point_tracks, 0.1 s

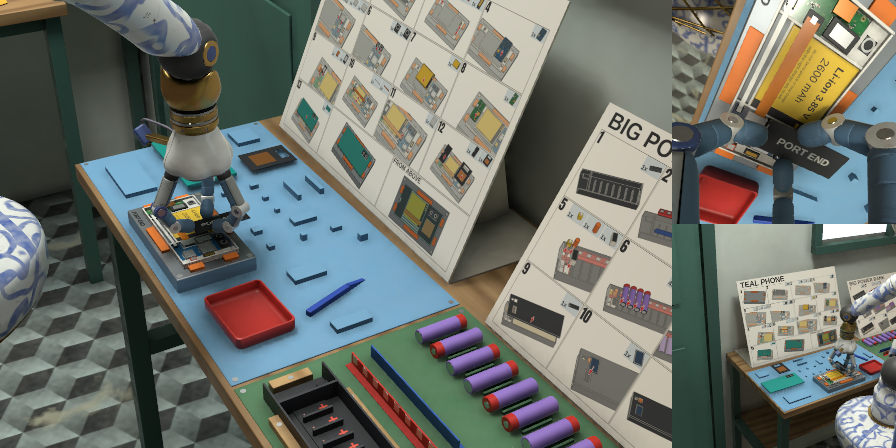R -175 2 1255, 1 84 54, 87 -28 42, 29, tips 0 -23 132, 19 10 133, -20 11 133. Base. Camera 717, 0 -85 -53
0: (196.3, 145.0, 1.190)
1: (187.7, 229.7, 1.244)
2: (221.3, 219.6, 1.265)
3: (0.000, -0.023, 0.132)
4: (0.019, 0.010, 0.133)
5: (-0.020, 0.011, 0.133)
base: (0.000, 0.000, 0.000)

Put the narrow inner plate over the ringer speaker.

0: (168.6, 133.9, 1.224)
1: (166.3, 215.0, 1.282)
2: (189.3, 208.2, 1.296)
3: (0.000, -0.021, 0.131)
4: (0.014, 0.009, 0.130)
5: (-0.015, 0.009, 0.130)
